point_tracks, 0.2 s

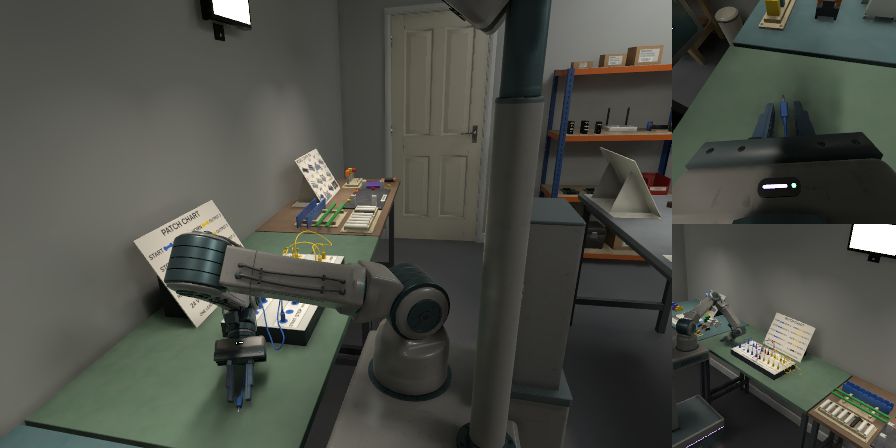R -208 369 870, 10 81 -57, -100 7 -7, 27. Base. Camera 639, -5 -95 -32
0: (240.4, 339.7, 0.939)
1: (249.4, 393.2, 0.872)
2: (227.4, 395.4, 0.869)
base: (0.000, 0.000, 0.000)

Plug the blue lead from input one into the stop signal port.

0: (240.7, 342.0, 0.941)
1: (249.7, 395.5, 0.874)
2: (227.8, 397.7, 0.871)
